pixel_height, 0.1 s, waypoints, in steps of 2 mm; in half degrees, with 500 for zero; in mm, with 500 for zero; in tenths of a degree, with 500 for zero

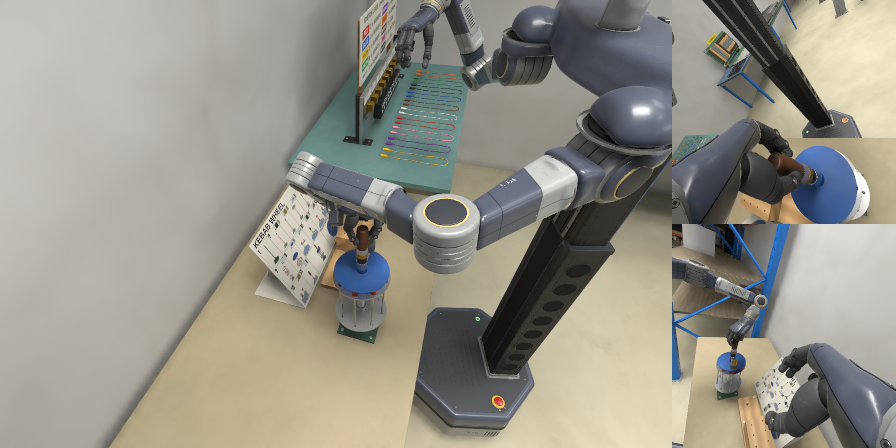R 202 381 992, -3 91 -42, -82 -26 -50, 56, tips 15 11 124, 24 82 125, 7 82 126, -10 40 66, -21 39 60. L 41 629 584, 0 100 1, -96 1 -29, 22, tips 21 -29 124, 24 -64 125, 6 -67 125, -10 -43 56, -22 -42 51. Base. Camera 1753, -3 71 71, 100 4 0

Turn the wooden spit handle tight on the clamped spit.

R414062686500500500501t500500500i500500500m500500500r500500499l500500500 L361235562500500500486t488484494i498509497m500510497r500500500l501500500 B500500499
